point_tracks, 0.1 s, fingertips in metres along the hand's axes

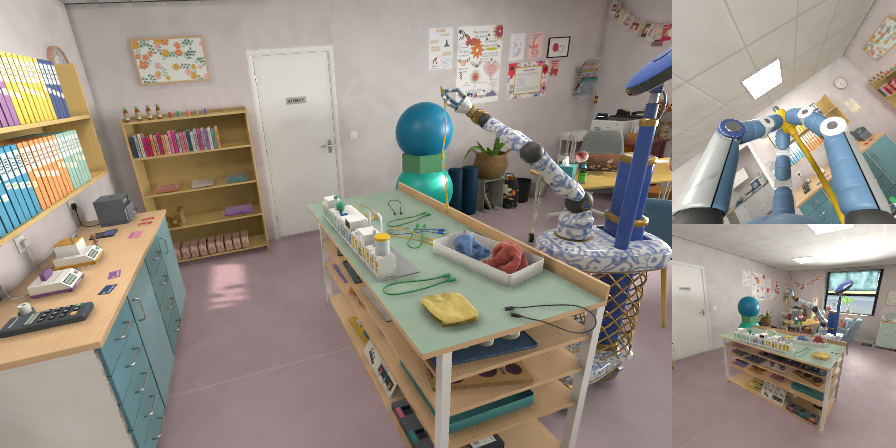R 554 -664 1832, -83 -56 -3, -45 64 62, 10, tips 0 -10 144, 14 2 146, -14 6 147. Base. Camera 1660, -8 -93 -36
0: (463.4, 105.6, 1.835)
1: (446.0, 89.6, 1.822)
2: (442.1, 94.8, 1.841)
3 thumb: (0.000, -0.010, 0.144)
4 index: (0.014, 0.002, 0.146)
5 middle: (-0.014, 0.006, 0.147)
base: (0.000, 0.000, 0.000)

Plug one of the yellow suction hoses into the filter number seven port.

0: (465.1, 96.8, 1.818)
1: (448.5, 79.9, 1.797)
2: (445.6, 83.2, 1.810)
3 thumb: (0.000, -0.008, 0.143)
4 index: (0.003, 0.002, 0.142)
5 middle: (-0.003, 0.002, 0.142)
